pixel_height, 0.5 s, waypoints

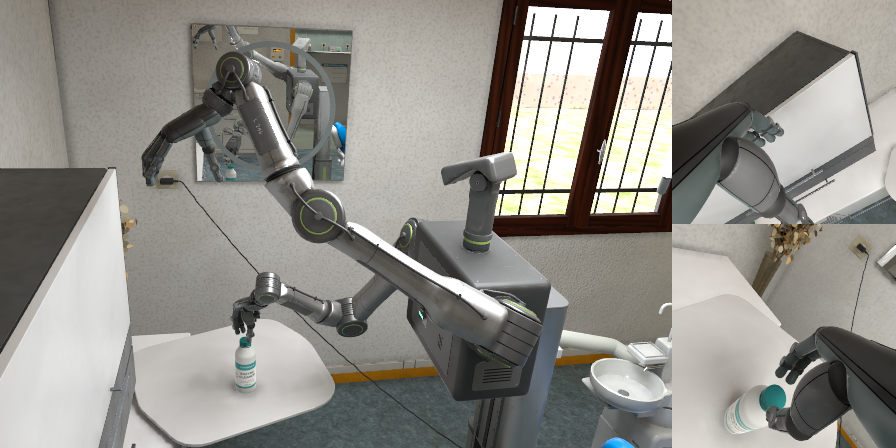R -241 1041 1580, 0 100 0, -59 0 81, 41, tips 18 27 148, 28 85 149, 7 85 149, -12 48 78, -26 46 71. L -298 377 1157, 0 100 0, 98 0 19, 114, tips 18 13 147, 25 -124 148, 5 -124 149, -15 -125 145, -33 -123 122. Camera 1257, 2 38 93, 100 -5 0

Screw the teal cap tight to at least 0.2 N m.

R244332217500500500501t500500500i500500500m500500500l500500500 L185175880500500500500
